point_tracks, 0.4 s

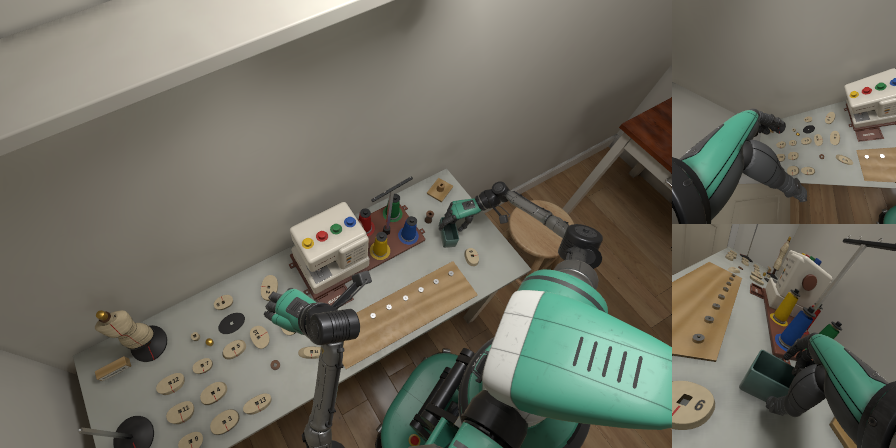R 423 16 1626, -24 61 75, -96 -5 -27, 44, tips 15 6 124, 15 87 125, 6 43 74, -10 40 66, -22 39 60. L -68 191 913, 4 48 88, 79 52 -32, 96, tips 15 12 123, 21 -106 124, 4 -106 125, -13 -107 122, -28 -104 102. Base. Camera 1507, -4 -48 -88
0: (465.4, 206.4, 1.536)
1: (457.8, 227.6, 1.635)
2: (442.4, 226.8, 1.618)
3: (0.015, 0.006, 0.124)
4: (0.015, 0.087, 0.125)
5: (0.006, 0.043, 0.074)
6: (-0.010, 0.040, 0.066)
7: (-0.022, 0.039, 0.060)
10: (295.2, 296.3, 0.808)
11: (323.9, 332.6, 0.895)
12: (280.7, 299.4, 0.932)
13: (0.015, 0.012, 0.123)
14: (0.021, -0.106, 0.124)
15: (0.004, -0.106, 0.125)
16: (-0.013, -0.107, 0.122)
17: (-0.028, -0.104, 0.102)
base: (0.000, 0.000, 0.000)

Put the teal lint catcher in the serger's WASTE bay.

0: (464.8, 207.1, 1.539)
1: (456.3, 228.1, 1.637)
2: (442.9, 227.5, 1.622)
3: (0.015, 0.014, 0.124)
4: (0.015, 0.080, 0.125)
6: (-0.010, 0.040, 0.065)
7: (-0.021, 0.039, 0.059)
10: (295.1, 296.4, 0.808)
11: (323.8, 332.7, 0.895)
12: (280.7, 299.5, 0.931)
